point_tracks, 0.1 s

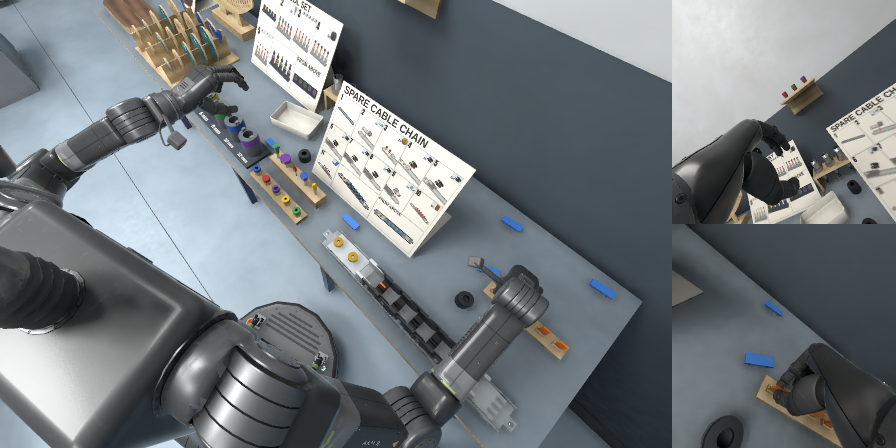R 413 163 772, 3 46 89, 76 -59 28, 0, tips 15 37 124, 16 53 126, 7 44 74, -10 40 66, -21 39 60. L -230 -296 714, 53 -12 84, -47 78 41, 41, tips 15 -19 124, 24 -75 125, 6 -74 125, -10 -40 66, -22 -39 59. Base. Camera 817, -3 -46 -88
0: (523.5, 272.3, 0.666)
1: (496.7, 290.2, 0.770)
2: (501.6, 285.1, 0.775)
3: (0.015, 0.037, 0.124)
4: (0.016, 0.053, 0.126)
5: (0.007, 0.044, 0.074)
6: (-0.010, 0.040, 0.066)
7: (-0.021, 0.039, 0.060)
10: (188.2, 82.2, 0.613)
11: (231.7, 108.1, 0.726)
12: (240.6, 83.2, 0.702)
13: (0.015, -0.019, 0.124)
14: (0.024, -0.075, 0.125)
15: (0.006, -0.074, 0.125)
16: (-0.010, -0.040, 0.066)
17: (-0.022, -0.039, 0.059)
base: (0.000, 0.000, 0.000)

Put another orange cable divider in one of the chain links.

0: (523.5, 272.3, 0.666)
1: (496.7, 290.2, 0.770)
2: (501.5, 285.1, 0.775)
3: (0.016, 0.044, 0.122)
4: (0.018, 0.045, 0.123)
5: (0.007, 0.044, 0.072)
6: (-0.010, 0.040, 0.064)
7: (-0.021, 0.039, 0.057)
10: (188.1, 82.3, 0.613)
11: (231.6, 108.2, 0.726)
12: (240.5, 83.2, 0.702)
13: (0.015, -0.018, 0.124)
15: (0.006, -0.075, 0.125)
16: (-0.010, -0.040, 0.065)
17: (-0.022, -0.039, 0.060)
